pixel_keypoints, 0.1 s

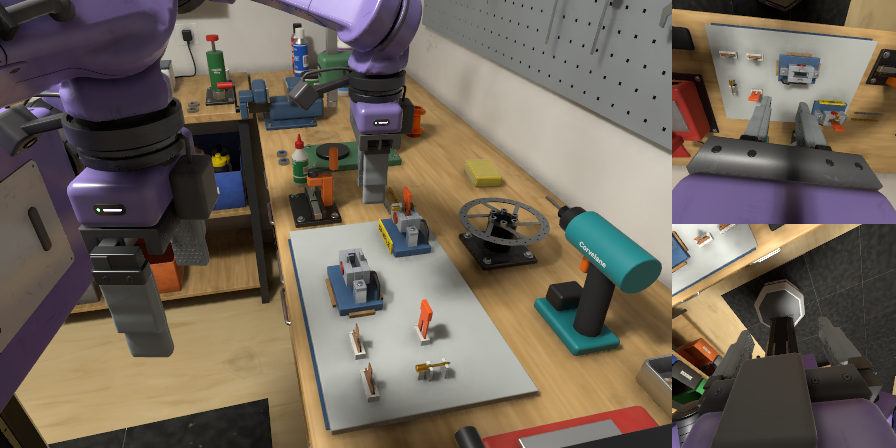R -132 54 366, 1 83 55, -1 55 -83, 94. L 47 -51 608, 1 83 56, -10 -56 83, 36. Base. Camera 527, -1 -83 -55

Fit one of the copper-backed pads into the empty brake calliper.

R300396500 L538389467531499467538532473 B500500500
